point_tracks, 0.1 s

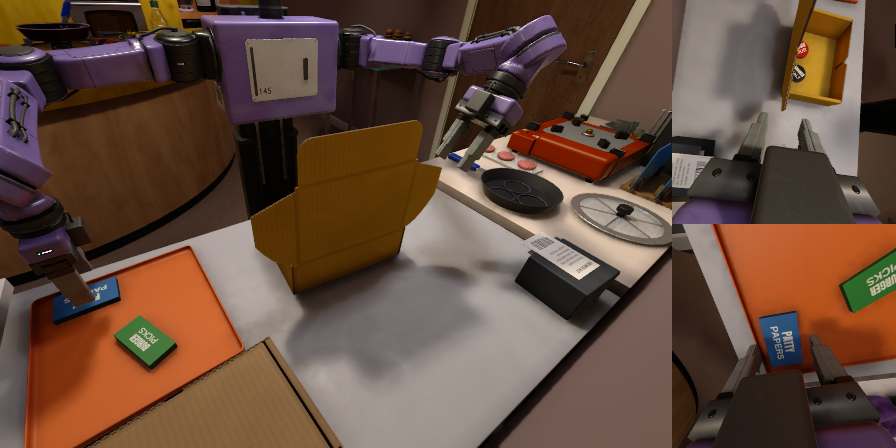R -437 99 515, -4 79 62, 58 52 -63, 70. L 226 -127 574, -50 80 34, -48 -58 66, 45. Base. Camera 467, 4 -79 -62
0: (40.3, 226.1, 0.441)
1: (79.0, 264.7, 0.543)
2: (81.4, 298.6, 0.486)
10: (495.6, 97.7, 0.533)
11: (441.0, 149.7, 0.595)
12: (466.1, 164.4, 0.553)
base: (0.000, 0.000, 0.000)

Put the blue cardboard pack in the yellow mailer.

0: (51.6, 236.5, 0.455)
1: (87.2, 272.4, 0.557)
2: (90.5, 306.2, 0.500)
10: (495.6, 97.7, 0.533)
11: (441.0, 149.7, 0.595)
12: (466.1, 164.5, 0.553)
